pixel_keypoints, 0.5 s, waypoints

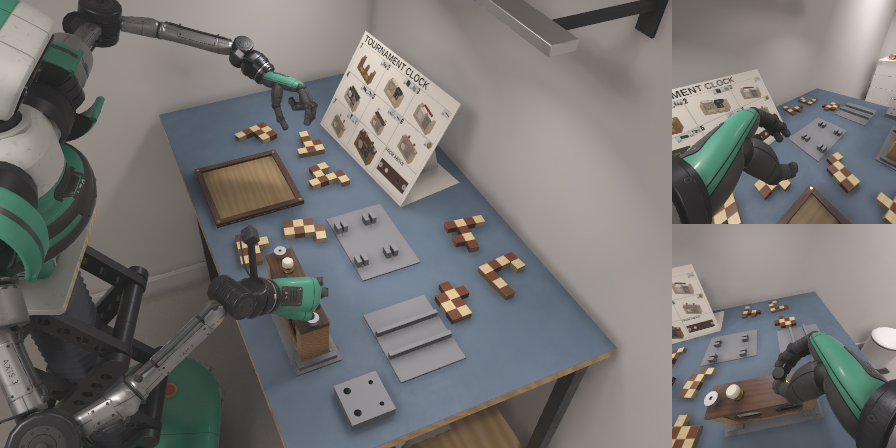R -61 118 1192, 0 5 100, 100 6 0, 15, tips 14 29 124, 24 60 126, 7 58 125, -10 43 56, -22 41 51. L -98 -248 1525, 19 97 11, -97 17 20, 41, tips 14 -19 125, 24 -75 126, 6 -74 125, -10 -40 66, -21 -39 59. Base. Camera 1096, 0 -71 -70

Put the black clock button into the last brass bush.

R468601502462591502472593503t503511498i499490497m500499500r500500500l500500500 L449274500446351500472342500t500500500i500500500m500500500r500500500l500500500 B500500500
